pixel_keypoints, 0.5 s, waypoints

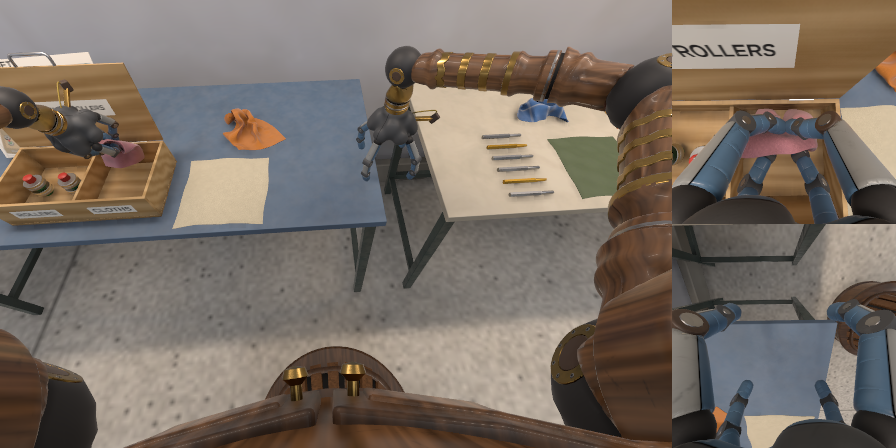R 149 -197 882, 0 52 86, -66 64 -39, 160, tips 0 -90 179, 90 0 179, 0 90 179, -90 0 179. L -686 -247 889, -3 -2 100, 67 -74 0, 7, tips 0 14 175, 12 4 172, -2 -12 173, -12 -3 174. Base. Camera 793, 0 -52 -86

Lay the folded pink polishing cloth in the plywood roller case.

R554354500564379498531426502t500500499i500500500m500501500r500500500 L250364532284379527280385527t500489494i485495490m502515491r518503489
